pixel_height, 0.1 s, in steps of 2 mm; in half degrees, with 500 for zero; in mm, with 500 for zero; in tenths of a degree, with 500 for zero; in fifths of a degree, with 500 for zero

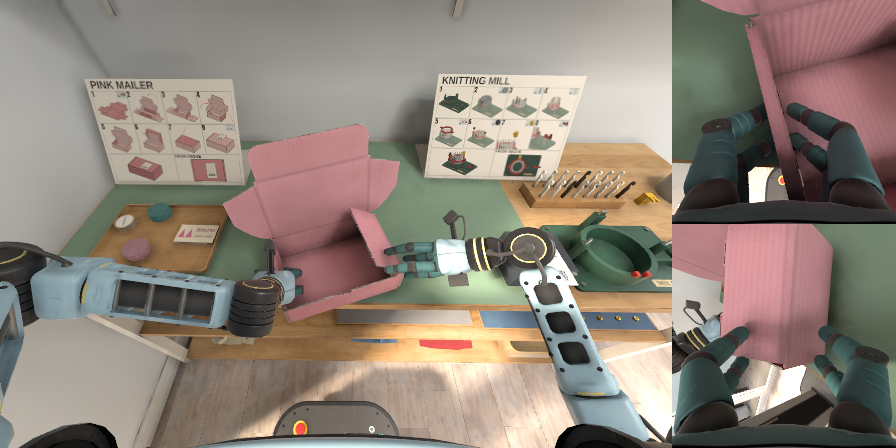R 138 478 279, -79 57 20, 61 75 27, 72, tips 19 -44 131, 19 44 131, -19 44 131, -19 -49 130. L -125 545 278, -2 79 61, 100 0 3, 12, tips 19 10 129, 19 -18 130, -19 -9 128, -19 14 128. Base. Head 0 51. Camera 1372, 0 78 63, 100 0 0

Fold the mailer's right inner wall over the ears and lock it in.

R398262446500502498501t500500500i500501500m500500500r500503501 L282279411500503500488t500500500i500512496m500502499r500496499 B500500500
